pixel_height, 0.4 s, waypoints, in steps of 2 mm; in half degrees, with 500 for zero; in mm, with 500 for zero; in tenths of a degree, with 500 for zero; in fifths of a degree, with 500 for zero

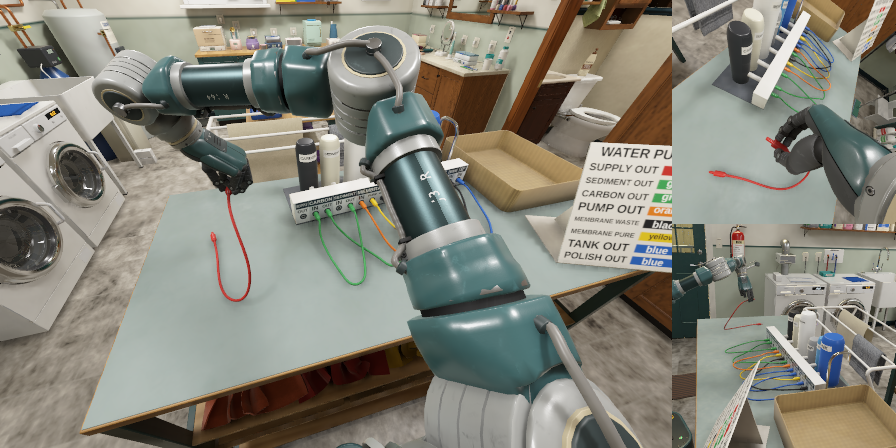R -231 303 440, -26 96 12, 93 21 30, 8, tips 15 36 123, 23 60 125, 6 59 125, -10 43 56, -22 41 51. Base. Head -36 43. Camera 1380, 0 68 73, 100 0 0

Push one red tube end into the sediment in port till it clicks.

R215159565507448486492t501516494i498491497m499491496r500500500l500500500 B500500500 E500500
